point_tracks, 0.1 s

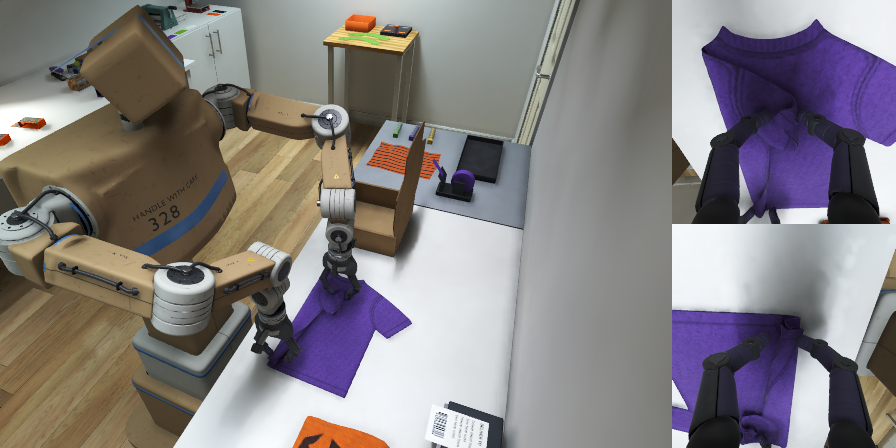R -139 311 1056, -1 77 64, -92 -26 30, 29, tips 0 -24 146, 0 22 146. L 10 187 1201, 0 76 65, 91 26 -31, 29, tips 0 24 146, 0 -22 146. Base. Camera 947, 0 -76 -64
0: (272.7, 321.7, 0.979)
1: (286.0, 356.5, 1.048)
2: (267.9, 349.4, 1.063)
3: (0.000, -0.024, 0.146)
4: (0.000, 0.022, 0.146)
10: (338.8, 260.5, 1.124)
11: (346.9, 294.5, 1.194)
12: (330.2, 288.9, 1.209)
13: (0.000, 0.024, 0.146)
14: (0.000, -0.022, 0.146)
base: (0.000, 0.000, 0.000)

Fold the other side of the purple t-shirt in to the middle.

0: (273.3, 321.5, 0.977)
1: (288.0, 356.9, 1.046)
2: (267.0, 348.6, 1.063)
3: (0.000, -0.027, 0.146)
4: (0.000, 0.026, 0.147)
10: (339.8, 260.0, 1.123)
11: (348.8, 294.7, 1.191)
12: (329.5, 288.2, 1.209)
13: (0.000, 0.027, 0.146)
14: (0.000, -0.026, 0.146)
